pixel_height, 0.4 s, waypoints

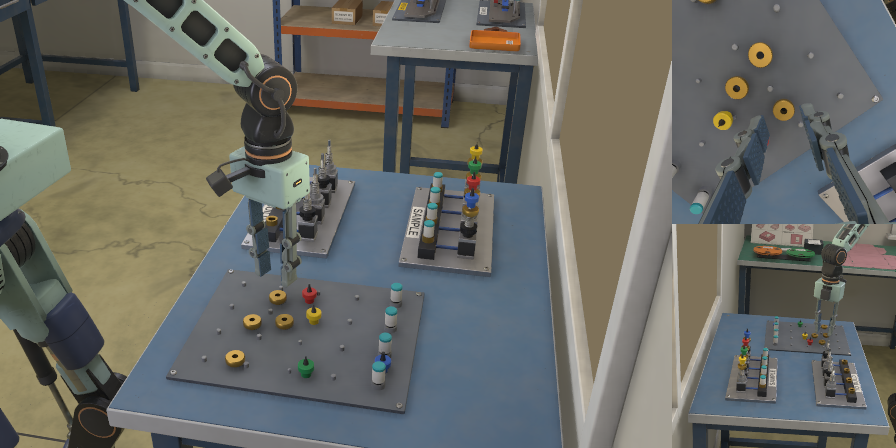R -87 614 912, 1 100 0, -82 1 58, 37. Base. Camera 673, 0 51 86, 100 0 0

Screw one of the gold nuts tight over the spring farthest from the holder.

R276287019500500500500 B500500500
